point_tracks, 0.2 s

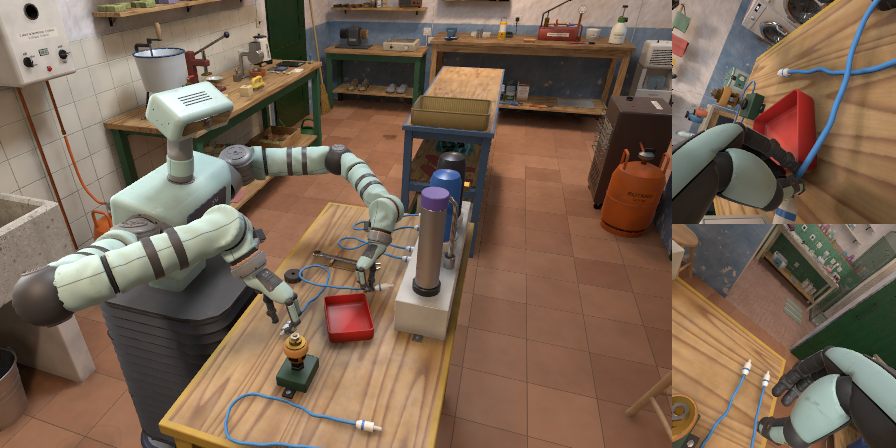R -99 181 857, 2 86 51, 84 26 -48, 23, tips 13 22 104, 18 57 105, 3 57 105. L 90 164 1209, 20 92 34, 68 -38 63, 0, tips 16 -35 104, 22 -51 107, 5 -43 105. Base. Camera 1662, -2 -86 -50
0: (276.1, 268.2, 0.797)
1: (272.8, 316.7, 0.867)
2: (290.8, 325.0, 0.847)
3: (0.013, 0.022, 0.104)
4: (0.018, 0.057, 0.105)
5: (0.003, 0.057, 0.105)
10: (361.4, 244.3, 1.169)
11: (372.0, 284.1, 1.215)
12: (367.1, 287.6, 1.203)
13: (0.016, -0.035, 0.104)
14: (0.022, -0.051, 0.107)
15: (0.005, -0.043, 0.105)
base: (0.000, 0.000, 0.000)

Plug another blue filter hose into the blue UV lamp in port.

0: (279.6, 269.9, 0.796)
1: (275.7, 318.2, 0.867)
2: (293.8, 326.5, 0.847)
4: (0.019, 0.057, 0.106)
10: (363.1, 248.4, 1.172)
11: (373.7, 287.8, 1.219)
12: (368.8, 291.4, 1.207)
13: (0.019, -0.071, 0.080)
14: (0.015, -0.026, 0.095)
15: (0.003, -0.026, 0.093)
